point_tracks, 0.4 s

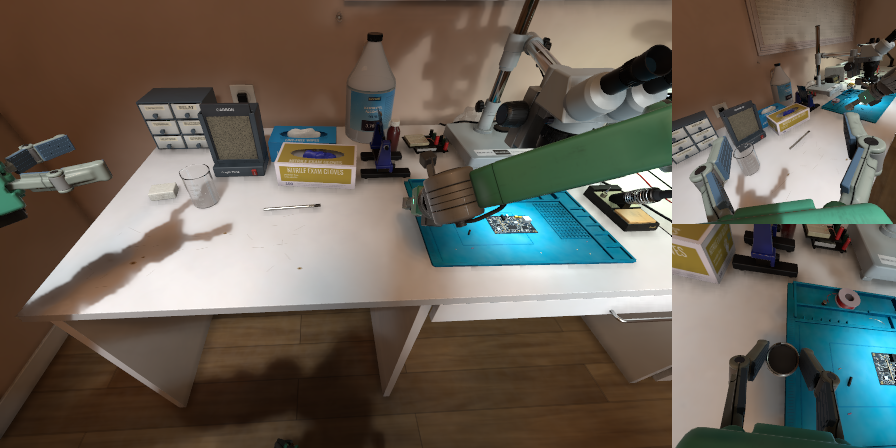R 192 -43 637, 7 0 100, 100 7 -7, 38. L -336 -95 377, 61 -50 62, 79 38 -47, 116. Base. Camera 489, 0 -72 -70
0: (433.8, 200.2, 0.517)
1: (406.0, 203.5, 0.639)
2: (431.8, 205.1, 0.635)
10: (-40.9, 190.9, 0.302)
11: (107.4, 167.3, 0.344)
12: (69.8, 141.0, 0.409)
base: (0.000, 0.000, 0.000)

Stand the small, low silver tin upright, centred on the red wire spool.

0: (443.3, 177.2, 0.572)
1: (429.5, 184.4, 0.693)
2: (447.4, 188.3, 0.681)
10: (-40.9, 190.9, 0.302)
11: (107.5, 167.4, 0.344)
12: (69.8, 140.9, 0.409)
